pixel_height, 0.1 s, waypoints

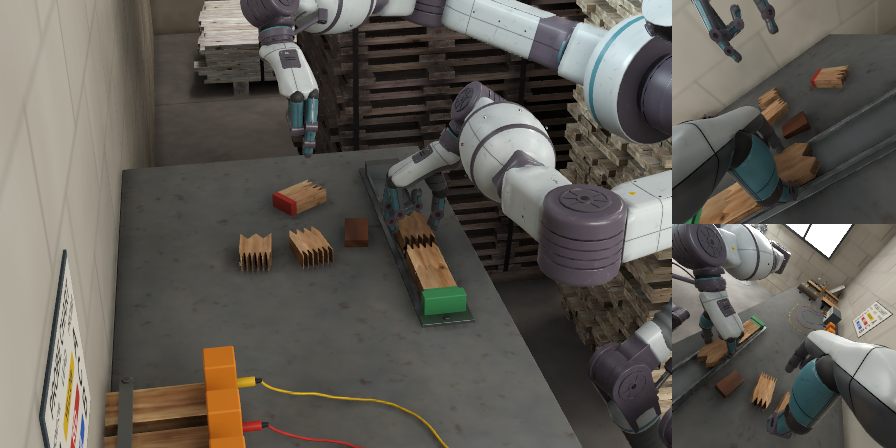R -78 778 1765, 0 100 0, 27 0 -96, 53, tips 21 8 153, 21 108 155, 9 54 93. L 126 937 1721, 0 100 0, 99 0 16, 33, tips 22 -20 153, 22 -93 155, 9 -55 80. Base. Camera 985, -1 48 88, 100 2 0

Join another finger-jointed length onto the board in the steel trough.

R300135207500499500501t501500500i500500500m500500500 L413227040500500500485t501476496i503523496m500500500 B500500500
